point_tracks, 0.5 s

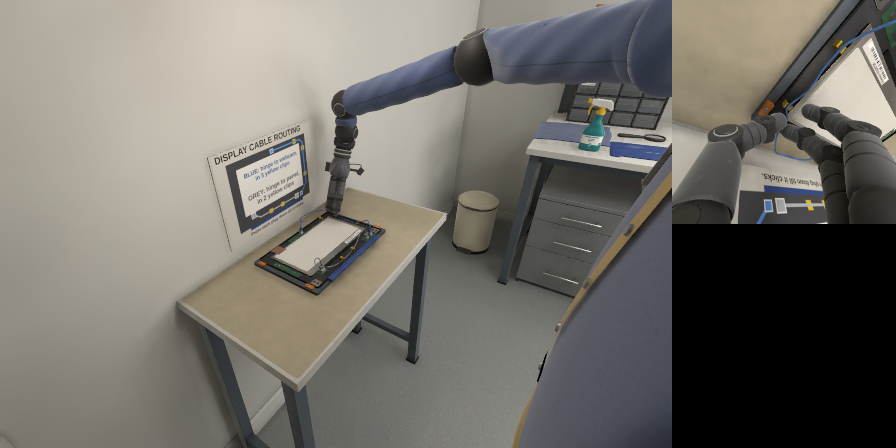R -12 -62 1243, -18 94 29, 0 29 -96, 5, tips 0 -8 174, 15 32 178, -15 7 176. Base. Camera 1468, -5 -85 -52
0: (337.8, 172.6, 1.209)
1: (331.8, 204.8, 1.256)
2: (331.7, 206.5, 1.231)
3: (0.000, -0.008, 0.174)
4: (0.015, 0.032, 0.178)
5: (-0.015, 0.007, 0.176)
base: (0.000, 0.000, 0.000)

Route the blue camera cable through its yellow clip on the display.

0: (338.4, 174.2, 1.214)
1: (331.8, 206.2, 1.258)
2: (331.6, 207.8, 1.234)
3: (0.000, -0.007, 0.174)
4: (0.015, 0.033, 0.178)
5: (-0.015, 0.006, 0.175)
